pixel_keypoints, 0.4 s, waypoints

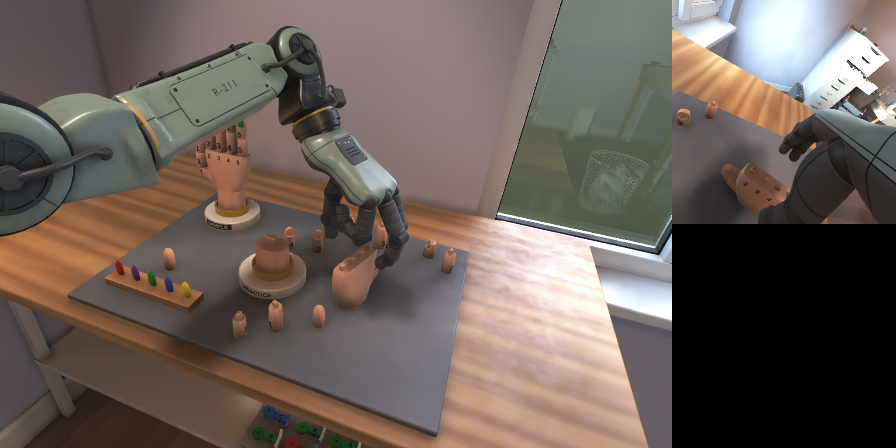R 33 25 594, -6 85 52, 79 36 -50, 78, tips 20 8 149, 30 105 150, 8 105 150, -14 48 80. Base. Camera 1206, 6 -85 -52

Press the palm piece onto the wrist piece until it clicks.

R528421510496515506547551511t500504500i500497500m500495500r500500500 B500500500
